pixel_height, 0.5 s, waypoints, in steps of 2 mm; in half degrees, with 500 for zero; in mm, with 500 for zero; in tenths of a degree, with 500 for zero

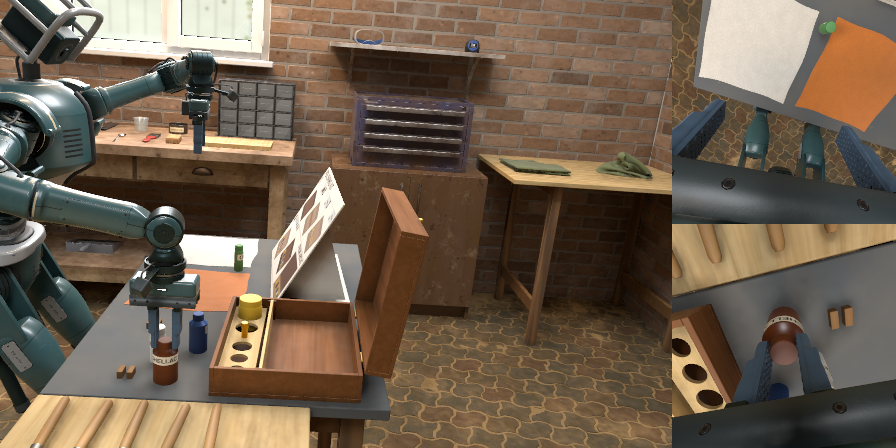R -263 525 994, 0 100 -1, -100 0 -3, 25. L -339 283 1621, 0 100 0, 14 0 -99, 110. Base. Camera 1404, 2 28 96, 100 -7 0

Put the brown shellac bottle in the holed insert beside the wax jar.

R168302474500500500494 L198144561 B500500500
